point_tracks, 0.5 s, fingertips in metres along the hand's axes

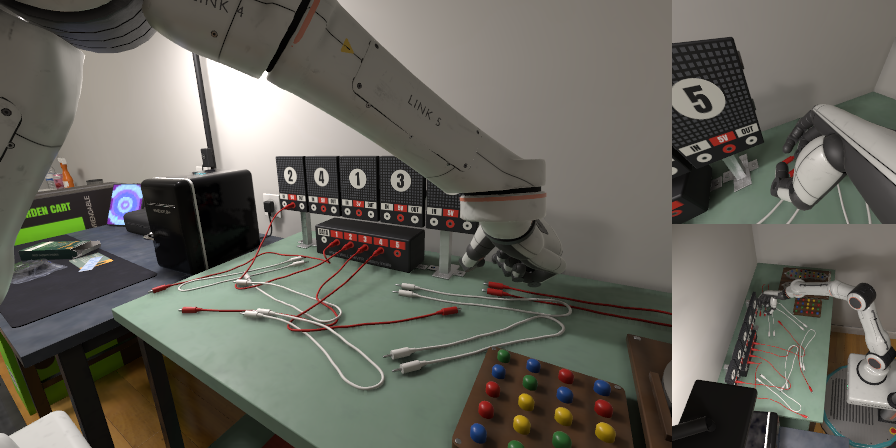R 285 77 617, -11 58 81, 97 -12 21, 8, tips 24 46 155, 25 88 157, 9 62 105, -14 57 94, -30 55 84. Base. Camera 1097, -6 -96 -28
0: (520.4, 227.9, 0.519)
1: (478.3, 264.6, 0.614)
2: (490.9, 262.5, 0.619)
3 thumb: (0.024, 0.046, 0.155)
4 index: (0.025, 0.088, 0.157)
5 middle: (0.009, 0.062, 0.105)
6 ring: (-0.014, 0.057, 0.094)
7 little: (-0.030, 0.055, 0.084)
base: (0.000, 0.000, 0.000)

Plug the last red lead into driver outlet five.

0: (567.5, 240.7, 0.518)
1: (515.7, 284.1, 0.595)
2: (524.3, 280.0, 0.608)
4 index: (0.025, 0.087, 0.157)
5 middle: (0.009, 0.061, 0.105)
6 ring: (-0.014, 0.057, 0.093)
7 little: (-0.030, 0.056, 0.084)
